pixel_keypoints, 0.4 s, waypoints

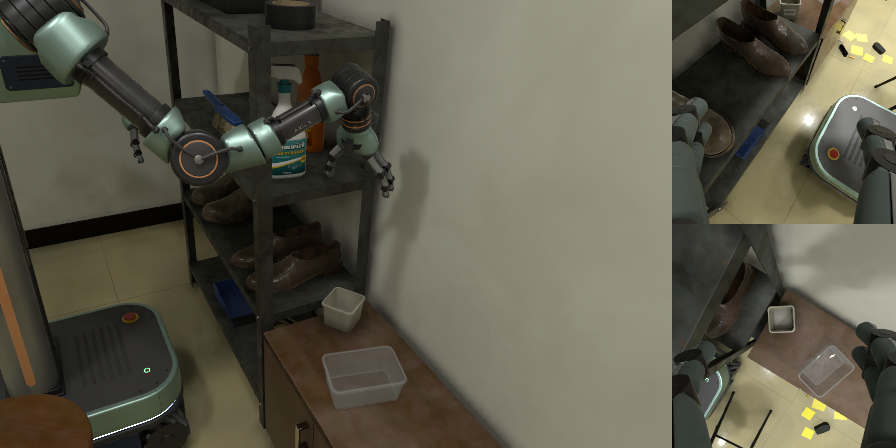R 50 -98 1183, 6 68 73, 88 30 -36, 124, tips 0 -71 145, 12 70 146, -12 70 146. L -510 -212 1563, 60 80 0, -52 39 -76, 126, tips 0 75 145, 12 -74 147, -12 -74 147. Camera 929, 5 -87 -49

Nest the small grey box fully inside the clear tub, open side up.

R517433543490476540548506540t500499500i500501500m500501500 L304388531309448532346424530
